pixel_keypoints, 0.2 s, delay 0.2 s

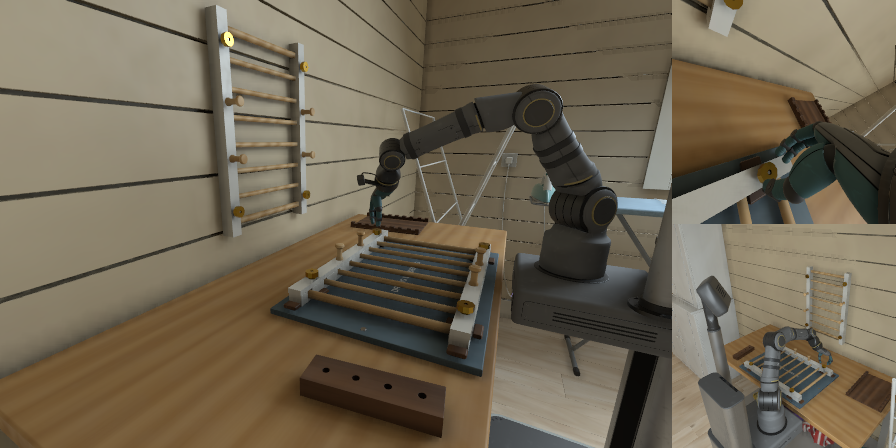R 118 -7 957, -1 99 17, -7 -17 98, 31, tips 13 17 104, 21 61 105, 6 62 105. Base. Camera 309, 0 -97 -24

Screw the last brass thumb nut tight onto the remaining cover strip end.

R541427497541492497538488497t499499500i500500500m500500500 B500500500
